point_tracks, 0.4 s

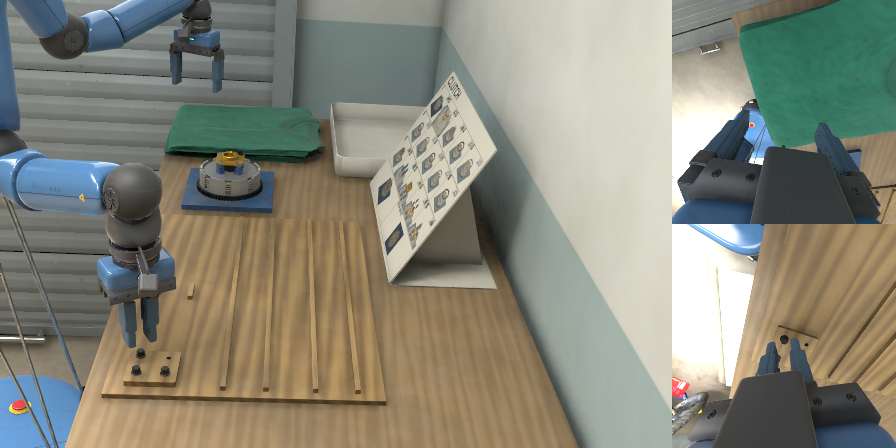R -280 155 1225, -7 89 46, 84 -20 50, 20. L -321 -327 1990, -7 89 46, 93 22 -28, 94. Base. Camera 777, 7 -89 -46
0: (135.1, 259.0, 1.170)
1: (125.1, 335.8, 1.215)
2: (151.8, 328.5, 1.235)
10: (195.8, 29.9, 1.935)
11: (218.0, 85.6, 1.973)
12: (174.2, 77.0, 2.006)
base: (0.000, 0.000, 0.000)

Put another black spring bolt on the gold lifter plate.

0: (135.5, 260.2, 1.173)
1: (125.3, 337.0, 1.217)
2: (152.0, 329.9, 1.237)
10: (195.8, 29.9, 1.935)
11: (218.0, 85.6, 1.974)
12: (174.2, 77.0, 2.006)
